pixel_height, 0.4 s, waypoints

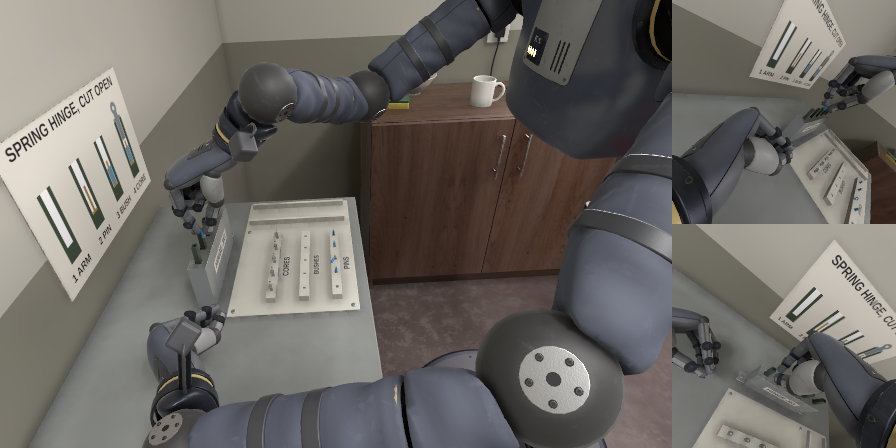R -210 350 496, -8 100 0, -100 -8 -5, 0, tips 15 40 125, 16 56 126, 6 44 73, -10 40 64, -22 39 58. L -185 431 395, 31 34 89, 94 0 -33, 0, tips 14 -39 123, 21 -48 125, 4 -49 125, -12 -51 122, -28 -53 110. Base. Camera 499, -2 58 81, 100 3 0

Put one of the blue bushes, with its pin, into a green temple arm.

R189230141500500501500t500502500i500498499m500500500r500500500l501500501 L213314067500500500500t501497500i501498500m500500499r500500500l500500500 B500500500
